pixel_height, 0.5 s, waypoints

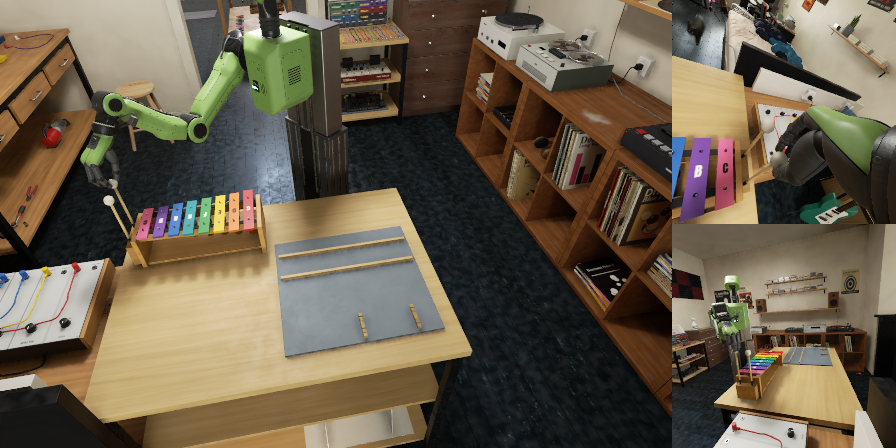R -692 700 977, 0 100 0, -45 0 -89, 17, tips 15 29 124, 24 61 126, 6 61 125, -10 43 56. Base. Camera 981, -2 68 74, 100 3 0

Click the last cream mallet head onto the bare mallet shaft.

R111182274500500500485t503526491i497484494m500489495r500500500 B500500500
